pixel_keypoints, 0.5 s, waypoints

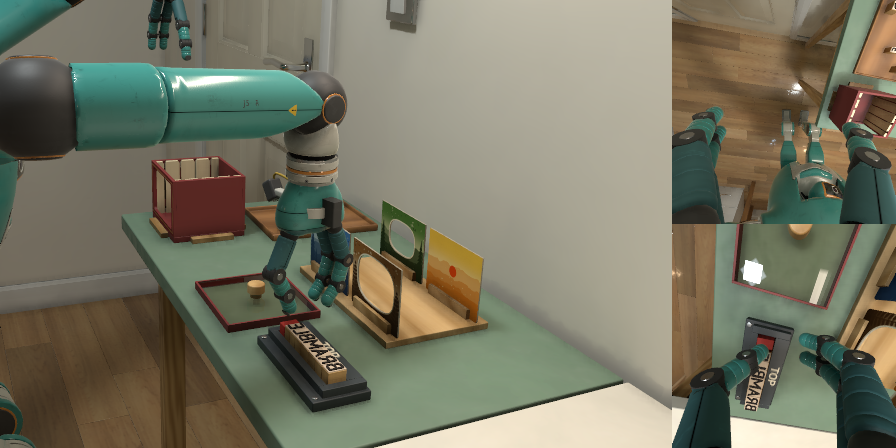R -36 87 941, -5 94 33, 72 -20 67, 34, tips 0 -26 146, 12 24 147, -12 25 147. L -308 -332 1458, -6 94 33, 53 31 -79, 126, tips 0 75 145, 12 -74 147, -12 -74 147. Base. Camera 1254, 6 -94 -33

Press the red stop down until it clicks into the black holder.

R447339442413505430472482460t500482500i500519500m500518500 L335140500 B500500500
